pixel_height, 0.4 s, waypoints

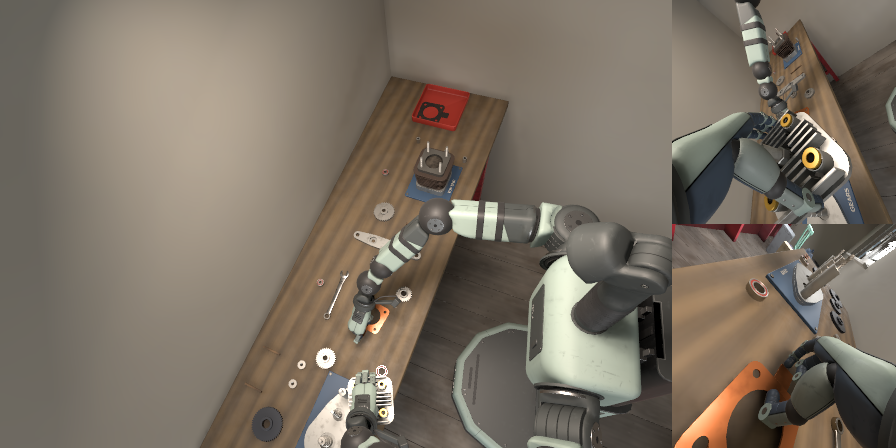R -165 1392 336, 1 100 -1, -52 0 -86, 22, tips 14 15 91, 14 62 91, 5 37 57, -9 35 50. L -121 1142 108, 0 100 0, 2 0 -100, 81, tips 13 12 102, 18 -97 99, 4 -97 100, -10 -98 98. Base. Camera 1393, -16 88 45, 98 18 0

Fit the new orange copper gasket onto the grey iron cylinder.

R362327030500501500485t501514496i502486495m500501499r500501498 L371400253500500500500t499475503i499516505m500510502r500504501 B500500500
